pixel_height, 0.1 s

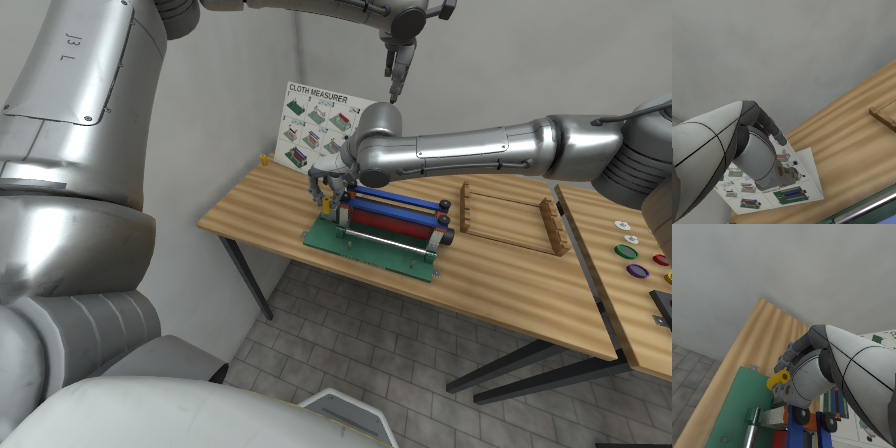R -25 395 444, 0 100 1, -85 -1 53, 13, tips 16 34 134, 26 64 135, 7 64 135, -11 46 60. L 149 199 620, 0 100 0, -35 0 -94, 24, tips 14 -23 134, 16 -79 136, 7 -47 80, -11 -43 71. Base. Camera 540, 0 73 68, 100 0 0

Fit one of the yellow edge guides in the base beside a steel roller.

R340211139499484499487t501515495i498492498m500493497r500500500 L396092342500500500499t500500500i500500499m500500500r500500500 B500500500
